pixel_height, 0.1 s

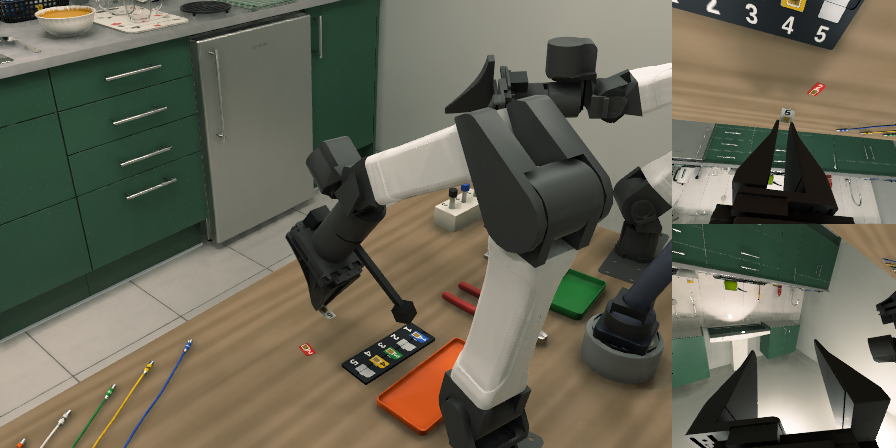R 195 413 1043, -99 8 10, -7 33 -94, 75. L -20 570 764, -42 83 37, -72 -5 -70, 14. Camera 630, 0 50 87, 100 0 0

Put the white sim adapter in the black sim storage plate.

R452124217500500500500 L333312057503502504499
